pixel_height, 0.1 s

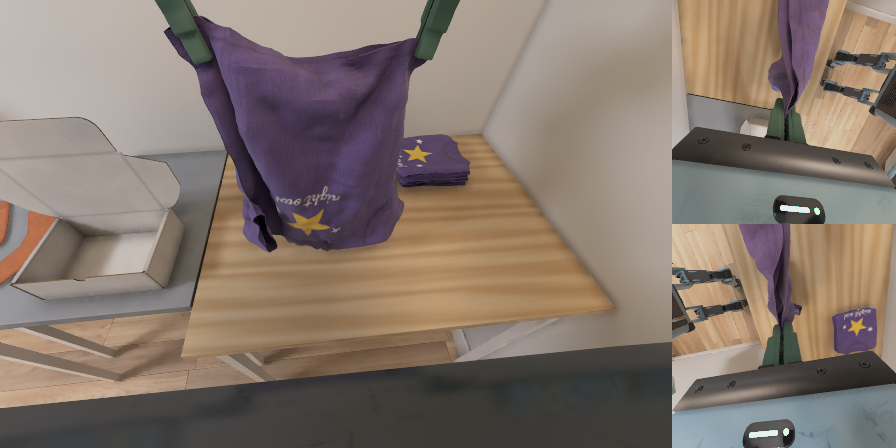R 104 112 352, -19 98 -3, -10 1 99, 2. L -150 107 329, 19 98 2, 10 0 -100, 3. Base. Head -5 52. Camera 552, 0 79 62, 100 0 0

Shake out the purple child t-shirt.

R427044439500500497498 L195046445500500503497 B500500500
